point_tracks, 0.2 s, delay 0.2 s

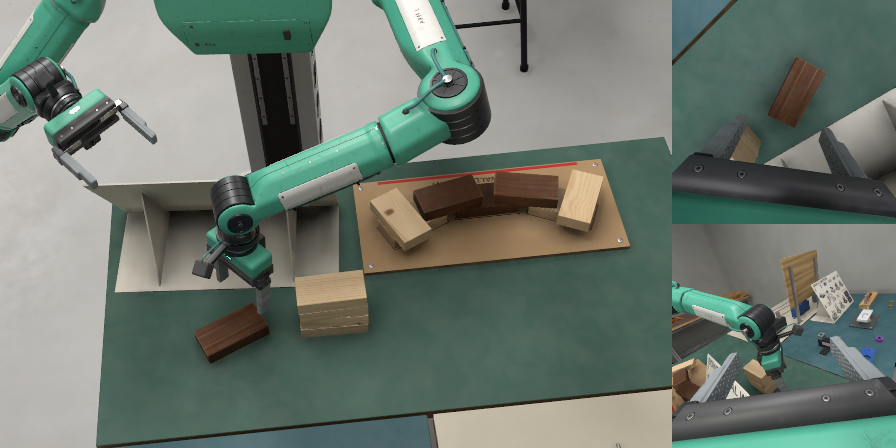R -340 -105 1560, 72 60 -34, -69 61 -39, 110. L -159 112 1677, -2 68 73, -73 -51 46, 90. Base. Camera 1516, -5 -61 -79
0: (71.5, 113.6, 1.600)
1: (151.0, 133.0, 1.585)
2: (87.2, 181.2, 1.535)
10: (237.7, 242.1, 1.589)
11: (219.7, 271.6, 1.702)
12: (264.1, 306.9, 1.652)
base: (0.000, 0.000, 0.000)

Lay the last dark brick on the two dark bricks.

0: (71.4, 113.7, 1.600)
1: (151.0, 133.1, 1.585)
2: (87.2, 181.4, 1.535)
10: (233.1, 267.8, 1.638)
11: (220.8, 289.5, 1.758)
12: (251.4, 333.1, 1.698)
